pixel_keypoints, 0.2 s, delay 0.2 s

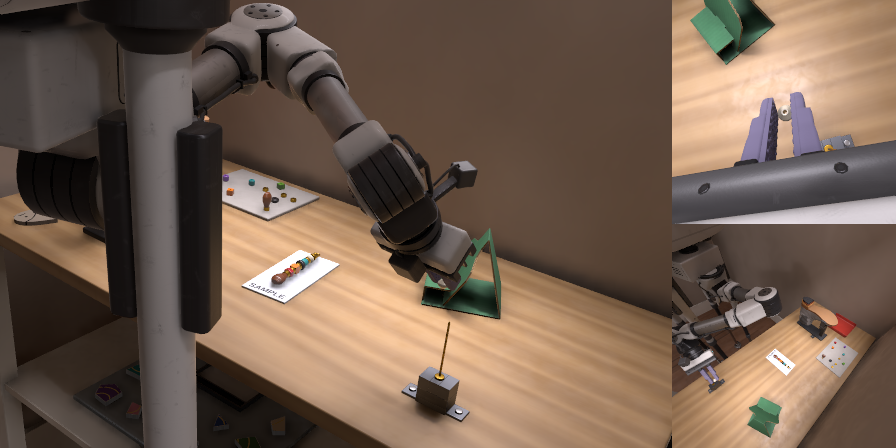R 138 67 899, 39 49 78, 75 33 -58, 14. Base. Camera 572, 9 -91 -41

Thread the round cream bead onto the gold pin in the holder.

R570555413599624413613634419 B500500500
